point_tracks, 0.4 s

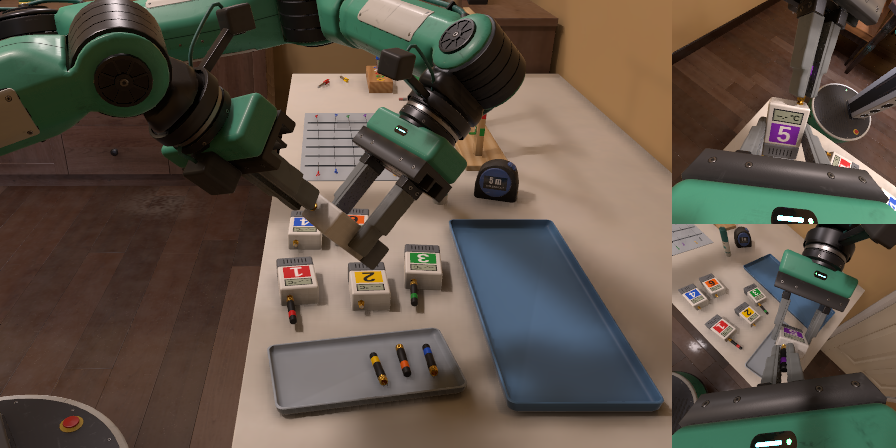R -35 -28 644, 61 47 64, 73 -3 -68, 8. L 12 5 673, -62 78 3, -49 -41 77, 49. Camera 506, 0 -89 -46
0: (204.5, 122.5, 0.567)
1: (287.5, 194.8, 0.653)
2: (308.2, 193.0, 0.634)
10: (422.3, 132.3, 0.670)
11: (330.0, 213.9, 0.700)
12: (365.0, 242.9, 0.647)

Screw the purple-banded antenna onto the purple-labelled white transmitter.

0: (203.5, 122.2, 0.568)
1: (295.6, 186.4, 0.651)
2: (298.9, 200.3, 0.637)
10: (422.8, 131.8, 0.670)
11: (332.5, 215.0, 0.696)
12: (362.3, 239.7, 0.650)
